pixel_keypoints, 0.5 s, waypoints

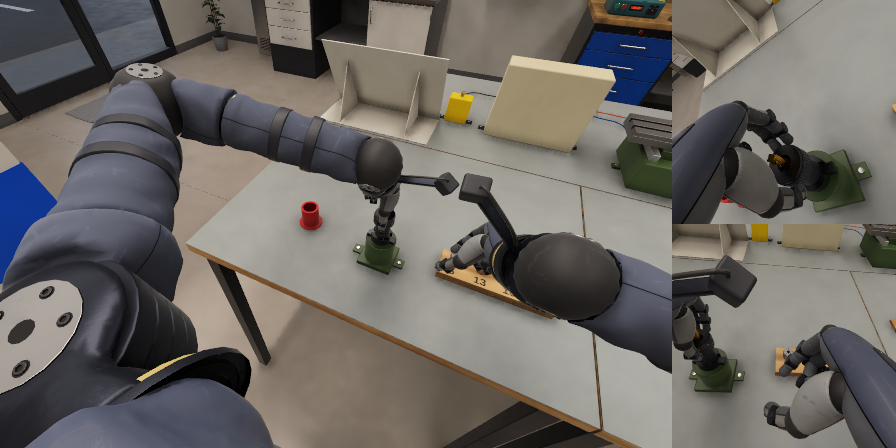R 181 51 486, -39 36 85, 69 -50 53, 19, tips 15 23 124, 15 70 125, 7 43 74, -10 40 66, -21 39 60. L 101 -19 636, 0 68 73, -28 70 -66, 45, tips 15 -17 124, 24 -76 125, 6 -76 126, -10 -40 66, -22 -39 60. Base. Camera 1452, 0 -68 -73

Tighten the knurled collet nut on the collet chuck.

R680508500606558497620536503t500500500i500500500m500500500r500501500l500500500 L555414502557496512536475491t500499500i500501500m500501500r500500499l500500500 B500500500
